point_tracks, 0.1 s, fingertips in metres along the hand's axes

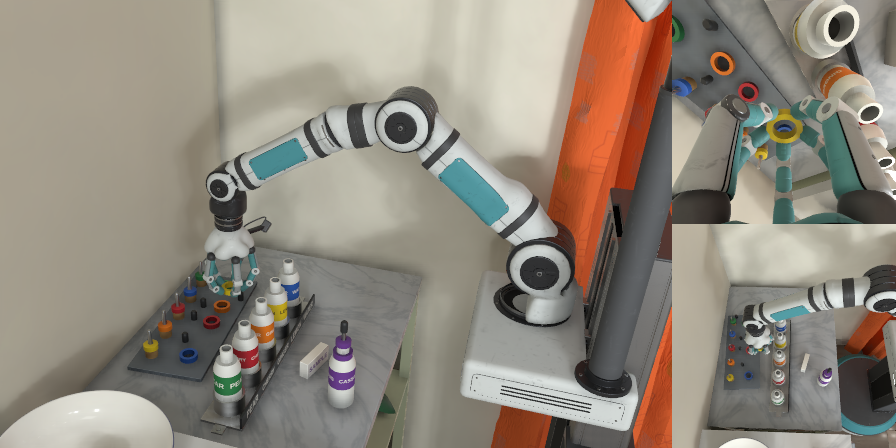R -234 135 1533, -4 88 47, -21 45 -87, 34, tips 0 -24 146, 24 -7 147, 15 21 146, -15 20 146, -23 -7 146. Base. Camera 995, 4 -88 -46
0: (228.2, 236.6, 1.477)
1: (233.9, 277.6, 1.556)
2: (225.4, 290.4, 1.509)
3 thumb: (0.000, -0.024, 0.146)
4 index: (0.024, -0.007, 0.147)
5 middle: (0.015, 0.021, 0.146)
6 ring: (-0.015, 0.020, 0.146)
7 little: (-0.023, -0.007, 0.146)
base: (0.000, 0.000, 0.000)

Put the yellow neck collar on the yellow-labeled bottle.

0: (249.1, 224.7, 1.481)
1: (253.0, 267.9, 1.554)
2: (247.4, 276.9, 1.520)
3 thumb: (0.000, -0.014, 0.142)
4 index: (0.008, -0.003, 0.139)
5 middle: (0.006, 0.008, 0.140)
6 ring: (-0.005, 0.007, 0.138)
7 little: (-0.010, -0.004, 0.140)
